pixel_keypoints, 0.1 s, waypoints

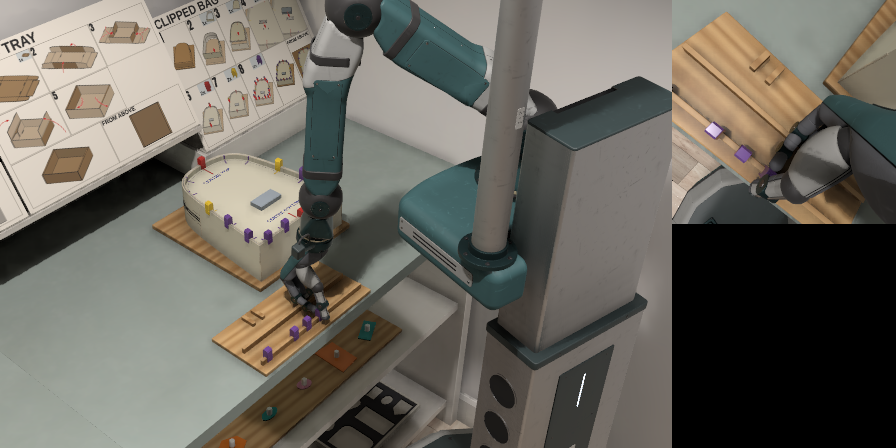R -41 160 1710, 35 91 21, -69 10 72, 9, tips 21 14 126, 20 38 112, 6 40 64. Base. Camera 1979, 1 -80 -60

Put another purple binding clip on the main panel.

R453531495480620498473620494t501505500i500498499m500500499 B499500500
